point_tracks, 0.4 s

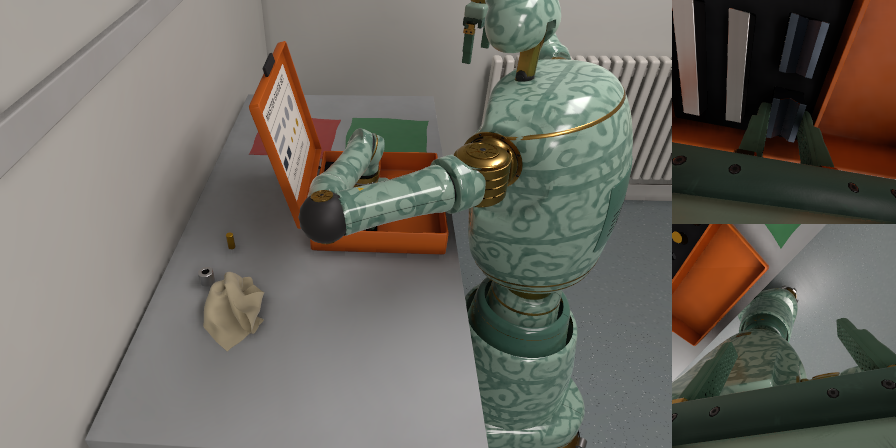R 352 -435 1323, 3 78 62, 56 -53 64, 110. L 68 -2 1290, 2 78 62, 100 3 -8, 30. Base. Camera 861, -2 -78 -62
0: (482.5, -0.5, 1.248)
1: (465.1, 58.0, 1.281)
2: (485.1, 41.5, 1.365)
10: (363.3, 181.3, 1.215)
11: (373.0, 222.5, 1.288)
12: (352.7, 221.9, 1.292)
base: (0.000, 0.000, 0.000)

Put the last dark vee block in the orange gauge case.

0: (482.6, -0.5, 1.248)
1: (465.2, 58.0, 1.281)
2: (485.2, 41.5, 1.365)
10: (363.6, 184.1, 1.220)
11: (367.4, 224.8, 1.294)
12: (358.8, 224.5, 1.295)
